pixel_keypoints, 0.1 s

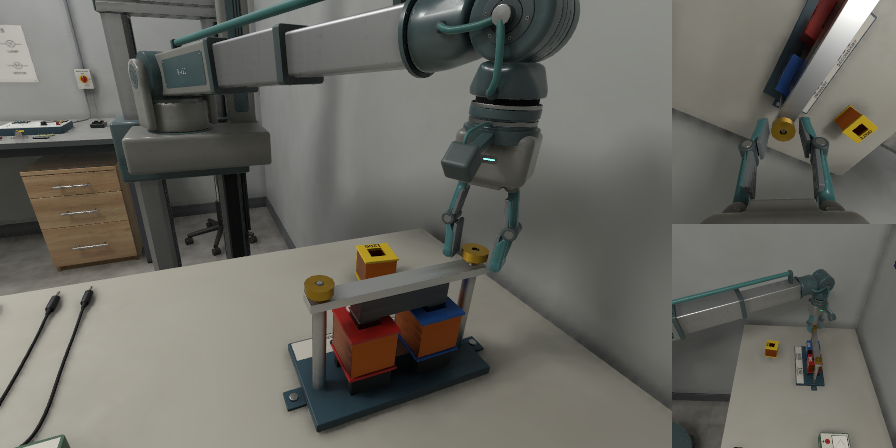R 159 29 403, -2 91 42, -79 -27 55, 39. Camera 349, 2 -91 -42

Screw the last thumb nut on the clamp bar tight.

R659379500663537539611534464
